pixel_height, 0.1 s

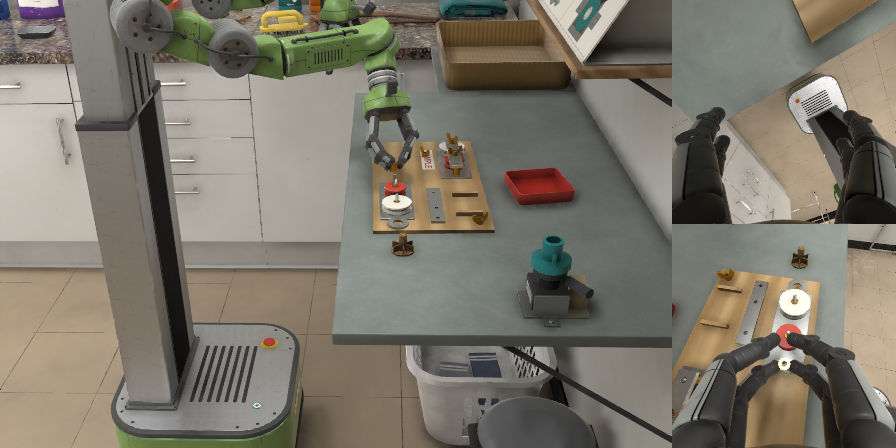R 96 657 1463, 11 76 -64, -99 0 -17, 6, tips 18 -11 147, 18 11 147, -18 12 147, -18 -12 147. L -4 559 1812, 0 100 -2, -57 -2 -82, 126, tips 18 74 147, 18 -74 147, -18 -74 147, -18 74 147. Base. Camera 726, -1 48 88, 100 3 0

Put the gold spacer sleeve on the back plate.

R394161067500500500499t500500501i500499500m500489496r500512496 L340058167500500500500 B500500500
